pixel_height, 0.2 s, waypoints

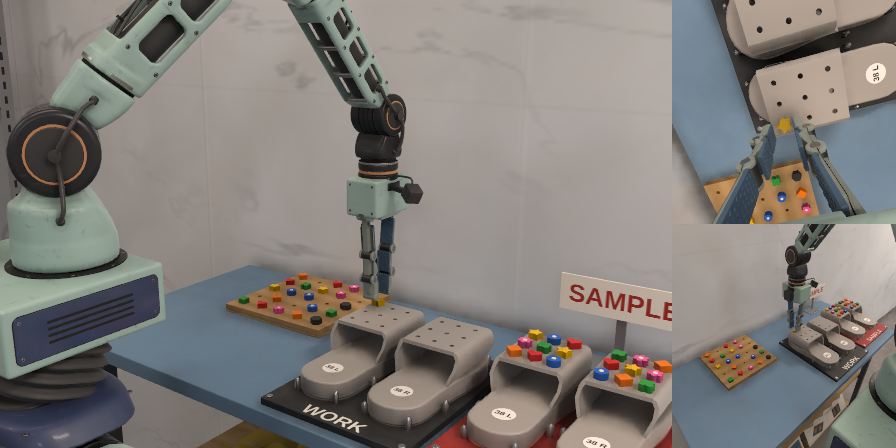R 66 414 1200, 0 100 -1, -61 -1 -79, 26. Base. Camera 536, 0 25 97, 100 1 0

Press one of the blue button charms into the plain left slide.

R365275127500500500506 B500500500
